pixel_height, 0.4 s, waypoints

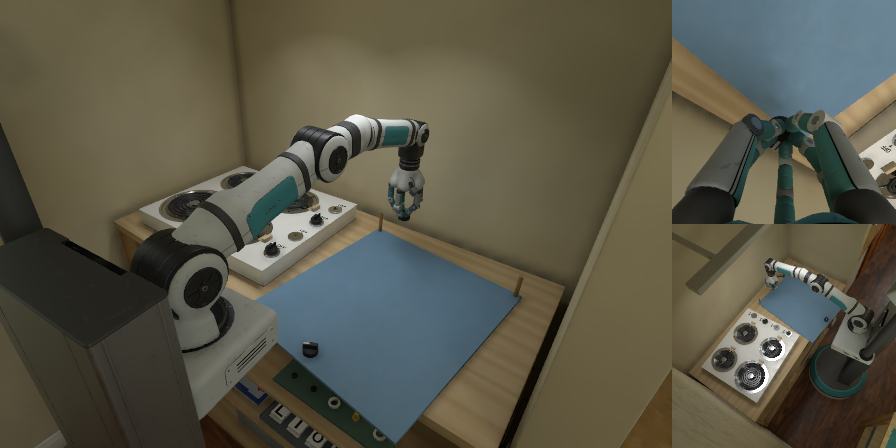R 222 605 1095, 0 100 0, -60 0 80, 8, tips 0 -10 145, 14 -4 144, 6 9 146, -7 14 144, -13 -6 144. Base. Camera 761, 1 51 86, 100 -2 0

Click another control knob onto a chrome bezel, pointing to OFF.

R402211156500500500492t503514491i482505488m497477486r500482491l508516492 B512616500
